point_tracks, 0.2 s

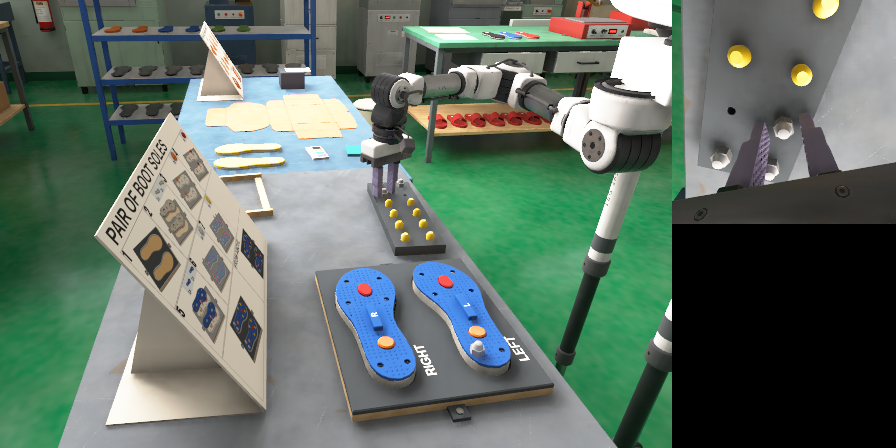R 110 -78 1139, -1 88 48, -80 28 -53, 30. Base. Camera 510, 2 -88 -48
0: (386.5, 138.1, 1.081)
1: (391.4, 186.0, 1.152)
2: (374.9, 191.3, 1.126)
base: (0.000, 0.000, 0.000)

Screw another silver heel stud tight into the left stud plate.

0: (386.5, 138.2, 1.081)
1: (387.0, 187.5, 1.145)
2: (379.4, 189.9, 1.133)
